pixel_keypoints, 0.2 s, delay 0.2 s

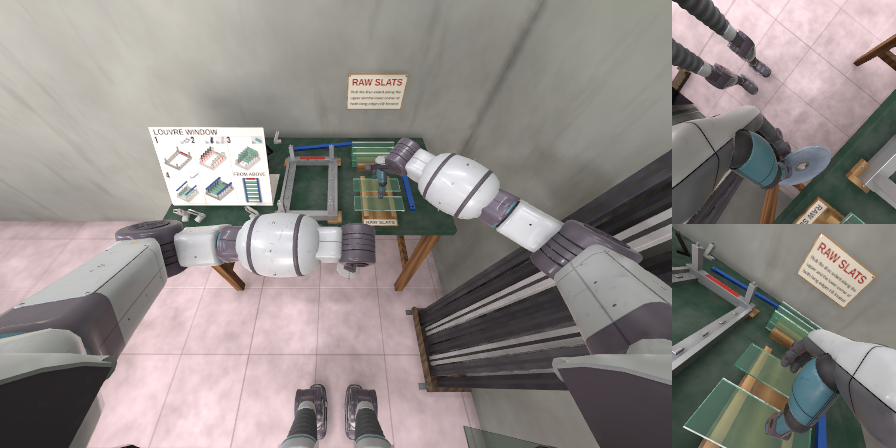R 176 -160 907, 0 59 81, 0 -81 59, 88, tips 22 4 153, 34 112 155, 9 112 155. L 59 82 738, 25 -30 92, 18 -92 -35, 0, tips 22 -48 152, 33 -67 154, 9 -67 154. Base. Head 0 54. Camera 726, 0 -58 -81

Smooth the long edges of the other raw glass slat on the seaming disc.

R544396554542442555539419544t500500500i500500500m500499500 L509561500t506481493i498511496m499510495 B500500500
